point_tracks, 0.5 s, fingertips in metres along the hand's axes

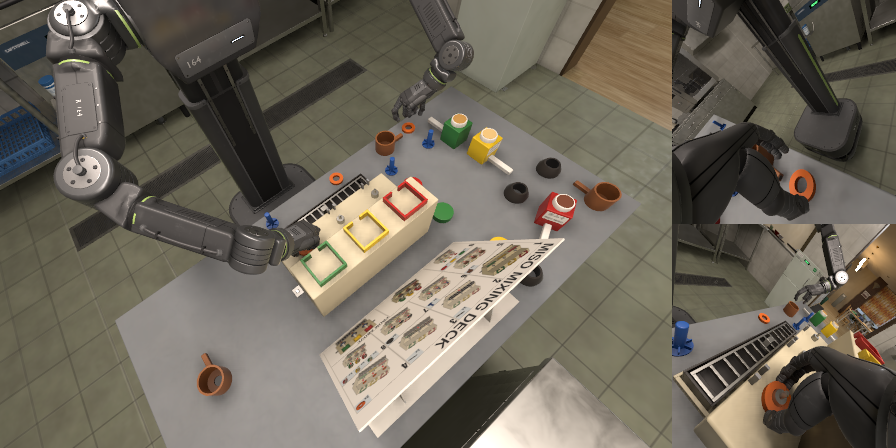R -75 50 738, 9 45 89, 66 -69 29, 33, tips 13 15 105, 20 60 105, 5 61 105, -9 36 47, -18 35 43. L 218 -327 949, 10 47 88, 98 -18 -2, 55, tips 13 -5 104, 20 -73 105, 5 -73 105, -9 -34 55, -18 -32 50. Base. Camera 750, -10 -47 -88
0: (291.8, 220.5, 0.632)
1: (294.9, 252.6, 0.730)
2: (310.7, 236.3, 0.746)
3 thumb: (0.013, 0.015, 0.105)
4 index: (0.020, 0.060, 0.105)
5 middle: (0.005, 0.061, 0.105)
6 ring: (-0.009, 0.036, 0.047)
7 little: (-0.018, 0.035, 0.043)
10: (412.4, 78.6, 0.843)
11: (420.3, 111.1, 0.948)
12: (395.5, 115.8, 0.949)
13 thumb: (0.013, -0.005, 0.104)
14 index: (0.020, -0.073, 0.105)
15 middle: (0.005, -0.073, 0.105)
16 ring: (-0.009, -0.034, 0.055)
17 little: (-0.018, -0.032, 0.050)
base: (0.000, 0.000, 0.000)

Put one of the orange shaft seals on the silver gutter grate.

0: (291.5, 220.0, 0.631)
1: (293.7, 253.1, 0.729)
2: (311.3, 235.0, 0.746)
3 thumb: (0.013, 0.011, 0.105)
4 index: (0.020, 0.064, 0.105)
5 middle: (0.005, 0.064, 0.105)
10: (412.5, 78.6, 0.844)
11: (420.3, 111.1, 0.948)
12: (395.6, 115.8, 0.950)
13 thumb: (0.013, -0.006, 0.104)
